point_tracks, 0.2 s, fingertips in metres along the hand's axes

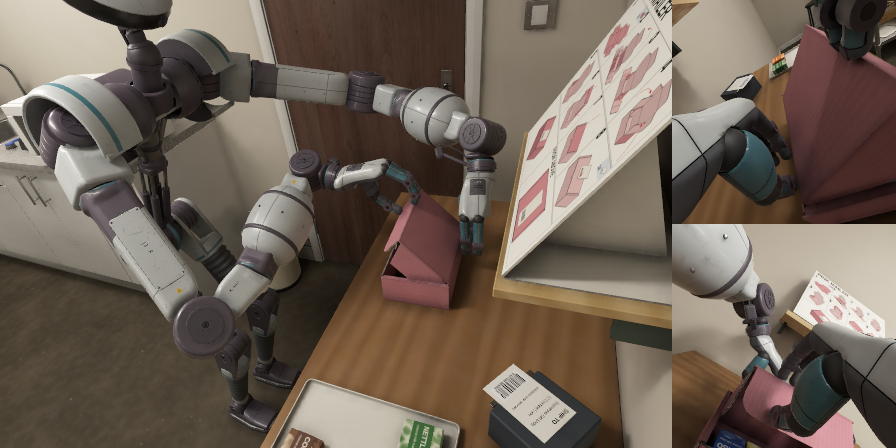R 166 -55 1011, 75 65 14, 54 -48 -69, 40, tips 21 27 153, 30 88 154, 6 88 154. L 323 44 1012, 13 83 54, 24 -56 80, 24, tips 21 -35 153, 30 -80 155, 6 -80 154. Base. Camera 1576, -16 -80 -58
0: (367.1, 167.0, 0.995)
1: (395.7, 206.7, 1.032)
2: (412.1, 193.8, 0.990)
3 thumb: (0.021, 0.027, 0.153)
4 index: (0.030, 0.088, 0.154)
5 middle: (0.006, 0.088, 0.154)
10: (470.9, 198.4, 0.947)
11: (468.5, 236.0, 1.030)
12: (468.8, 246.8, 0.995)
13 thumb: (0.021, -0.035, 0.153)
14 index: (0.030, -0.080, 0.155)
15 middle: (0.006, -0.080, 0.154)
base: (0.000, 0.000, 0.000)

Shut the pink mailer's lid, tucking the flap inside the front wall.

0: (369.9, 167.1, 0.985)
1: (399.4, 206.6, 1.023)
2: (416.0, 193.0, 0.981)
10: (471.7, 201.3, 0.945)
11: (466.1, 238.4, 1.030)
12: (466.4, 249.4, 0.994)
14 index: (0.030, -0.081, 0.155)
